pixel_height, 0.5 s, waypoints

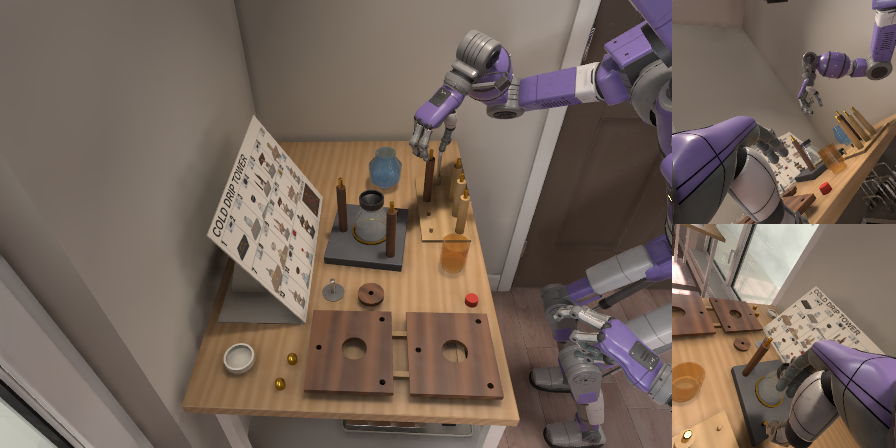R 186 598 875, -1 100 -1, -87 -1 -50, 36, tips 15 21 124, 24 72 125, 6 73 125, -10 40 66. L 383 732 473, -54 62 57, 43 78 -45, 73, tips 15 -3 125, 24 -91 126, 6 -90 125, -10 -40 66. Base. Camera 827, -4 68 73, 100 5 0

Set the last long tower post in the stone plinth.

R433130225501545499501t500500500i500499500r500500499 L571334095500500500501t500500500i500500500m500500500r500500500 B500500500
